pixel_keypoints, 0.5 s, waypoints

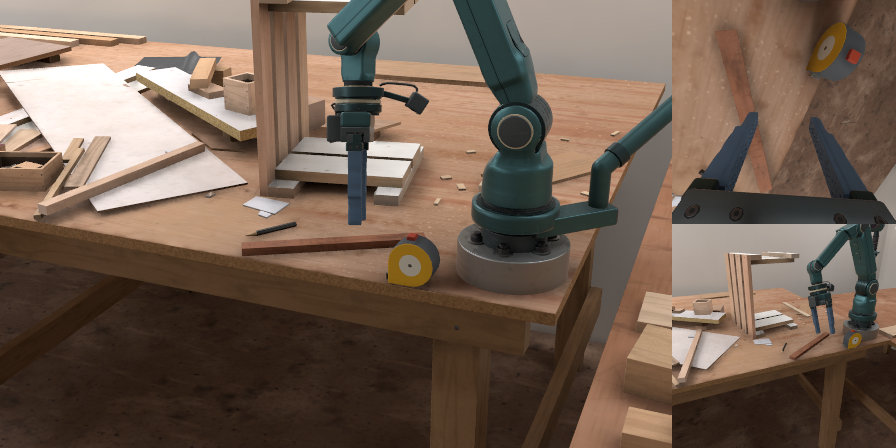R 29 -14 1290, -1 100 9, -11 9 -99, 60. Camera 548, -2 -92 -38

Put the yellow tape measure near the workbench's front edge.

R503362485553476467528488472
